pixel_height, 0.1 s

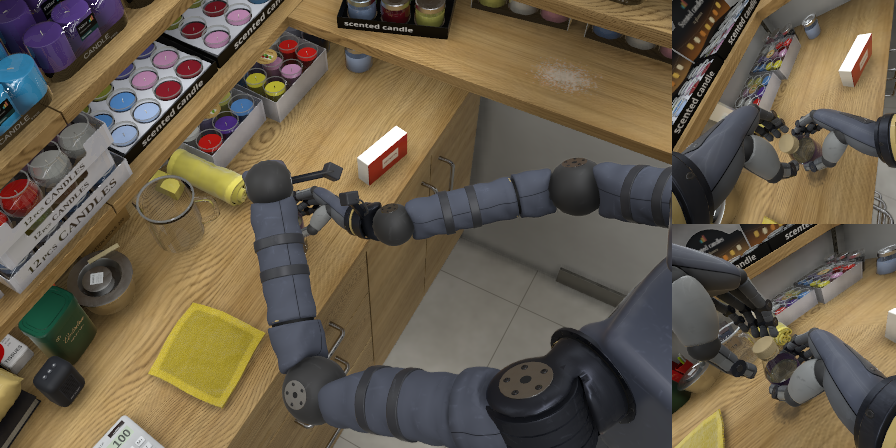R -172 1121 784, -87 47 -18, -20 0 98, 47, tips 15 17 124, 21 78 125, 4 80 126, -13 78 121, -27 86 109. L -174 1058 780, -1 100 0, 22 0 -97, 48, tips 15 -15 124, 21 -78 126, 4 -78 125, -12 -78 122, -27 -80 109. Camera 1211, -6 82 57, 100 7 0

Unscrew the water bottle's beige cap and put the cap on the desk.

R286222090500500500485t500526494i500486498m500492498r500496499 L281204154500546499499t500500500i500500500m500500500r500500500l499501500
